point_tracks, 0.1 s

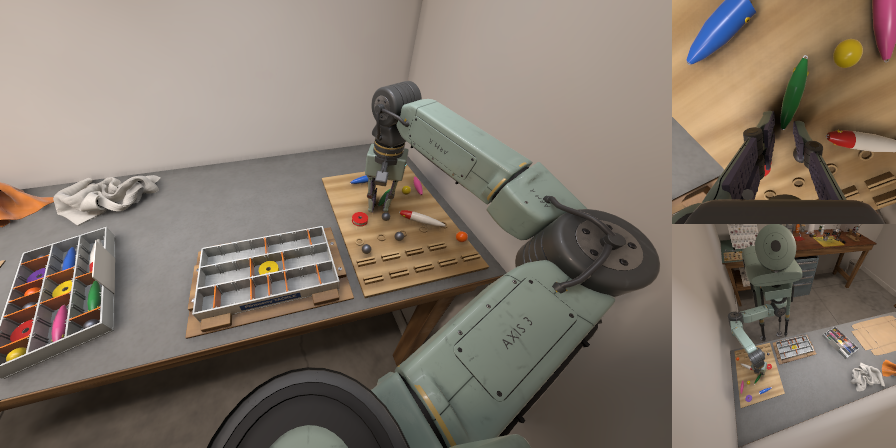R 112 -53 651, 0 69 72, 96 21 -20, 24. Base. Head -14 46. Camera 1261, 0 -69 -72
0: (385.5, 161.7, 0.564)
1: (370.4, 200.7, 0.655)
2: (387.3, 203.9, 0.647)
base: (0.000, 0.000, 0.000)
head: (-0.245, 0.803)

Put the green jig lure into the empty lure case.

0: (385.5, 161.4, 0.564)
1: (373.7, 201.1, 0.653)
2: (384.0, 203.0, 0.648)
head: (-0.244, 0.803)
